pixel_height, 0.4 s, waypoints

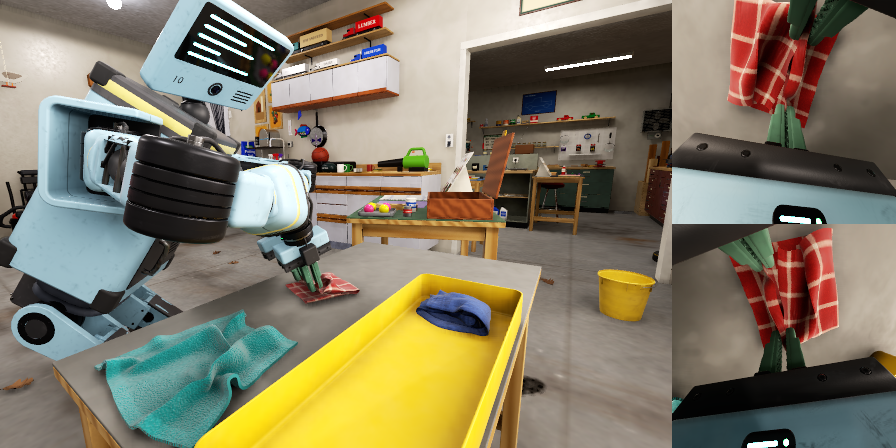R -54 262 685, 22 94 27, 84 -32 44, 8. L -100 268 768, 35 93 6, -81 34 -48, 2. Base. Camera 302, 0 18 98, 100 2 0

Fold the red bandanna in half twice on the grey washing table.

R313287031500499499496 L297278022500499500501
